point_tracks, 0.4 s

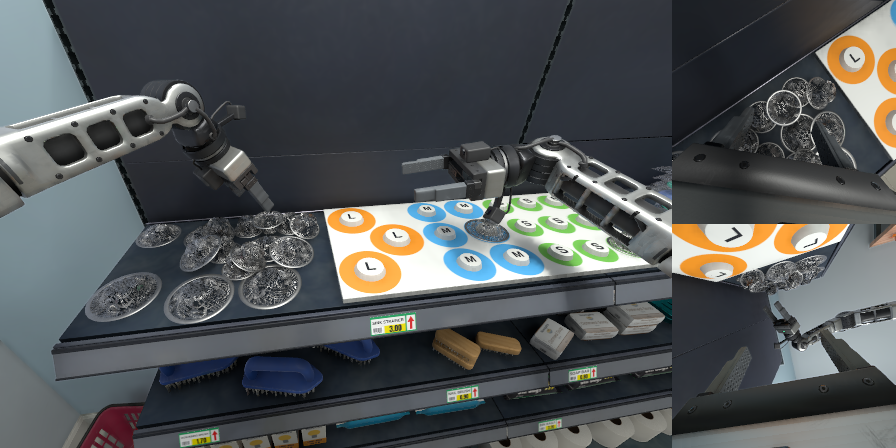R 135 -75 475, -99 13 11, -2 56 -83, 97. L -167 -54 551, 28 53 80, 77 37 -51, 81. Base. Head -10 33. Camera 1373, 0 -84 -54
0: (487.2, 168.3, 0.462)
1: (407.1, 165.8, 0.524)
2: (422.3, 195.4, 0.426)
10: (212.7, 151.2, 0.455)
11: (267.4, 204.4, 0.525)
12: (235.7, 187.9, 0.577)
base: (0.000, 0.000, 0.000)
head: (-0.174, 0.575)

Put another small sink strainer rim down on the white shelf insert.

0: (487.2, 168.3, 0.462)
1: (407.1, 165.9, 0.524)
2: (422.4, 195.4, 0.426)
10: (228.4, 168.8, 0.487)
11: (277.9, 216.6, 0.558)
12: (247.1, 200.0, 0.610)
